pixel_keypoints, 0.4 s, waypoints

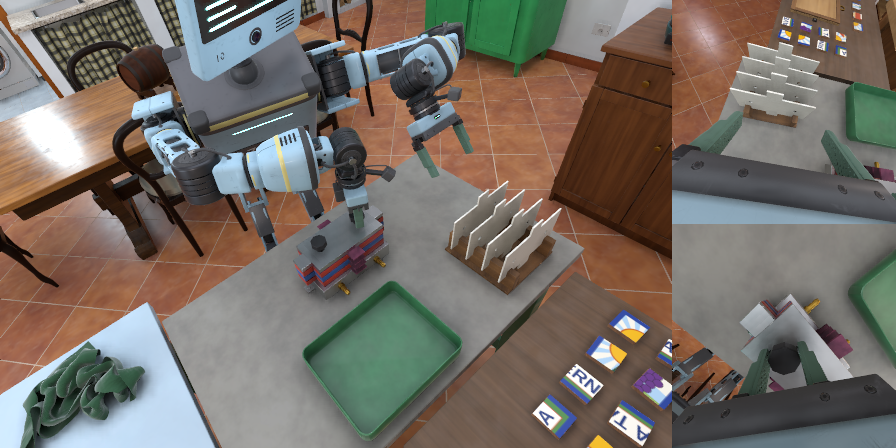R 54 -19 922, 15 66 73, 17 72 -68, 38. L 274 -152 873, 50 85 17, -78 53 -33, 110. Base. Camera 810, -14 -66 -73

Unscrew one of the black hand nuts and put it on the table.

R514435497511484487528493508 L590336499 B500500500
